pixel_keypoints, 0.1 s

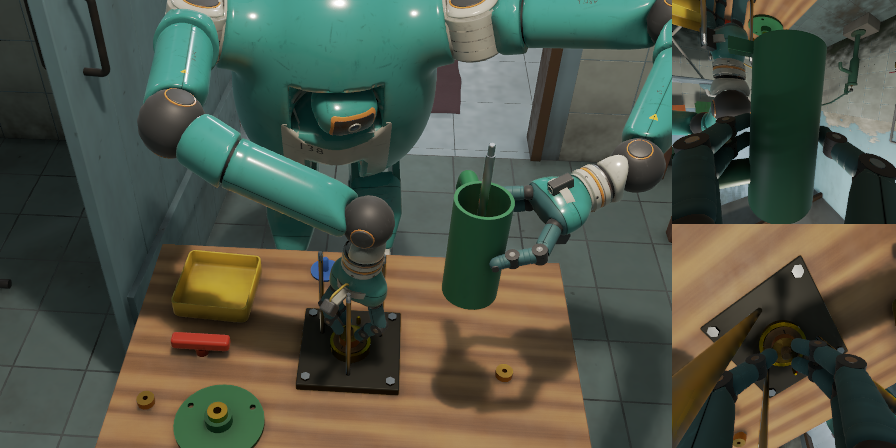R 24 160 1286, -8 69 71, -82 -46 35, 15, tips 0 -16 145, 12 16 146, -12 16 147. L 190 21 1072, -90 42 -14, 39 62 -68, 67, tips 0 43 145, 12 -40 146, -12 -42 147. Base. Camera 1049, -1 -74 -67

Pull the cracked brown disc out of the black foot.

R521577501521658502508645499t500505500i500496500m500495500 L724462499660546504631493494t500453482i500540488m500541488 B500500500
